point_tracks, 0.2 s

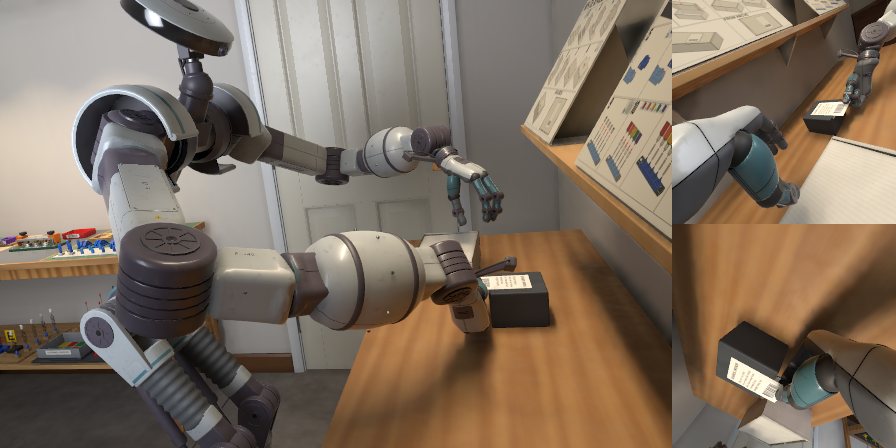R 286 133 1110, 31 -26 91, 14 96 22, 0, tips 22 50 154, 25 67 155, 8 55 93. L 349 -19 1373, 19 98 -1, -58 12 81, 62, tips 21 -17 153, 30 -99 155, 6 -99 154. Base. Camera 495, -13 -96 -23
0: (470.6, 312.5, 1.001)
1: (475.4, 283.9, 1.108)
2: (476.3, 293.1, 1.113)
3: (0.022, 0.050, 0.154)
4: (0.025, 0.067, 0.155)
5: (0.008, 0.055, 0.093)
10: (464.7, 168.4, 1.374)
11: (461.3, 217.4, 1.406)
12: (487.0, 213.1, 1.340)
13: (0.021, -0.017, 0.153)
14: (0.030, -0.099, 0.155)
15: (0.006, -0.099, 0.154)
base: (0.000, 0.000, 0.000)

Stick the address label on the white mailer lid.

0: (470.7, 312.4, 1.001)
1: (475.4, 283.7, 1.108)
2: (476.3, 293.1, 1.113)
3: (0.023, 0.063, 0.148)
4: (0.027, 0.054, 0.150)
5: (0.008, 0.054, 0.089)
10: (464.7, 168.4, 1.374)
11: (461.2, 217.4, 1.406)
12: (487.1, 213.1, 1.340)
13: (0.021, -0.016, 0.153)
